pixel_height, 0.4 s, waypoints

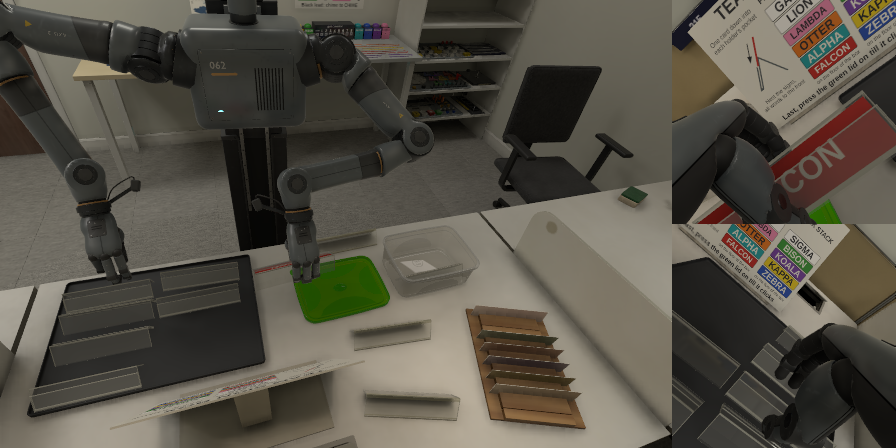R -455 686 555, 1 100 0, 37 0 -93, 40, tips 16 19 123, 26 75 125, 6 75 124, -13 40 66. L -44 687 559, -1 100 3, -31 -3 95, 46, tips 17 6 123, 24 -56 122, 6 -56 122, -13 -54 118. Base. Camera 814, 5 68 73, 100 -7 0

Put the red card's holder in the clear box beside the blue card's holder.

R122266129500500500501t500500500i500500500m500500500r500500500 L353256128499500500485t499491501i500505498m500505498r500504498 B500500500
